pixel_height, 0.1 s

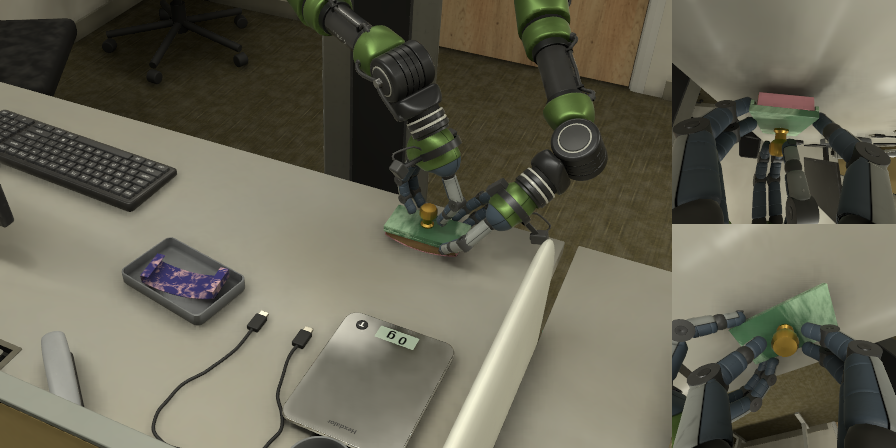R 146 841 1088, 0 100 1, -70 -1 71, 37, tips 0 -28 145, 12 26 146, -12 27 146. L 190 872 1068, -62 72 30, -43 0 -90, 60, tips 0 39 146, 12 -39 147, -12 -37 146. Base. Camera 907, 0 62 78, 100 0 0

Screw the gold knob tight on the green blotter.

R428209067500498500505t500497501i500503500m500502500 L455232035500500500485t500496500i500504499m500501500 B500500500
